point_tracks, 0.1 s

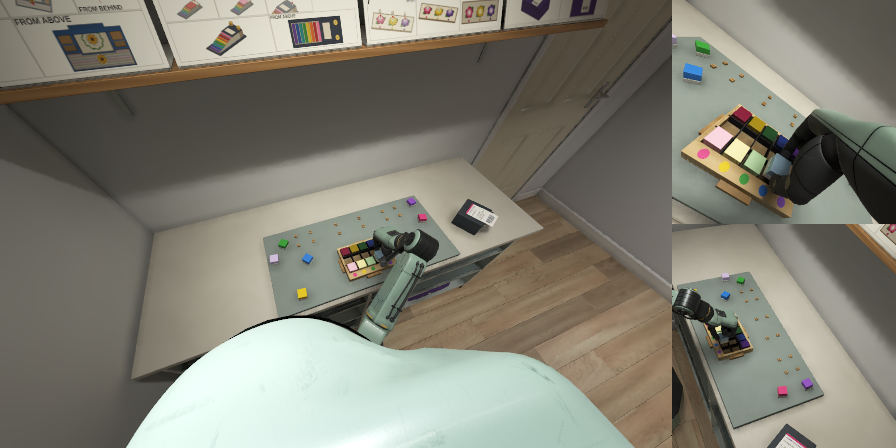R 168 109 848, 0 61 80, -33 -75 57, 15, tips 19 31 148, 21 77 149, 8 54 76, -13 52 67. Base. Camera 826, 0 -61 -79
0: (385.0, 234.0, 0.752)
1: (381.4, 255.8, 0.838)
2: (377.3, 248.1, 0.858)
3: (0.019, 0.031, 0.148)
4: (0.021, 0.077, 0.149)
5: (0.008, 0.054, 0.076)
6: (-0.013, 0.052, 0.067)
base: (0.000, 0.000, 0.000)

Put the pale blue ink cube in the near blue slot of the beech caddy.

0: (384.7, 234.6, 0.754)
1: (380.5, 254.6, 0.844)
2: (378.2, 250.2, 0.855)
3: (0.020, 0.043, 0.145)
4: (0.022, 0.066, 0.147)
